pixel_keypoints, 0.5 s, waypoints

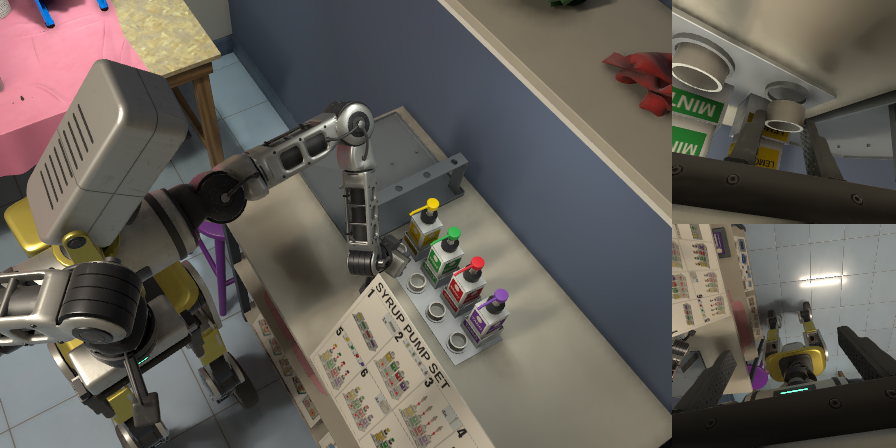R -219 182 723, -4 53 84, -78 51 -36, 110. L 148 63 1453, 42 -7 90, -77 -55 32, 38. Base. Camera 1302, 4 -53 -84

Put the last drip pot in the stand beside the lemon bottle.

R291669500 L542549504552531502569549505 B500500500
